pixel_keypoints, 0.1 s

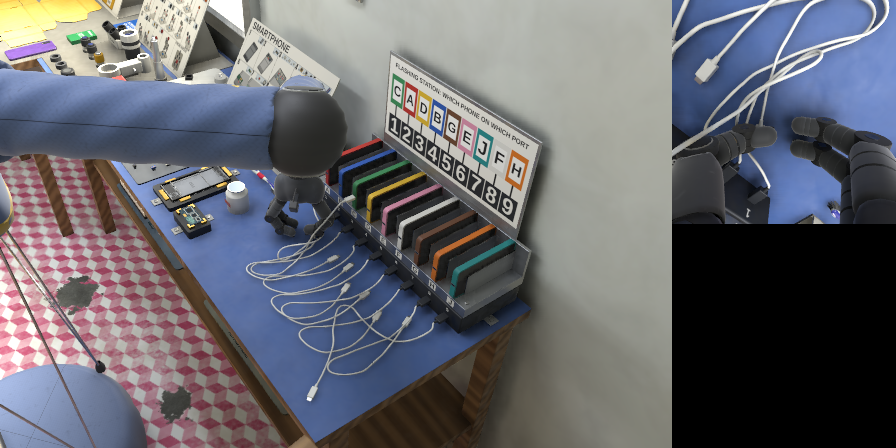R -83 18 1479, -2 73 68, -98 -14 12, 16, tips 0 -20 158, 15 18 159, -15 19 160. Base. Camera 1001, 1 -75 -66

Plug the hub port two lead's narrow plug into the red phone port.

R470454497479514497461511497t500500500i500500500m500500500 B500500500
